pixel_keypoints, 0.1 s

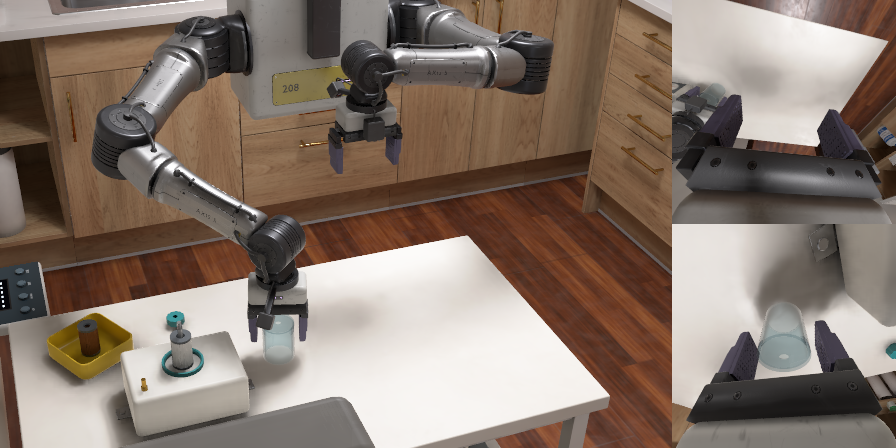R -97 178 1624, -2 85 53, -100 1 -5, 70. L 50 -115 1695, -1 85 53, 94 -17 30, 94. Camera 1064, 1 -85 -53

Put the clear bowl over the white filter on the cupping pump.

R441568501462655500421656500 L529308500
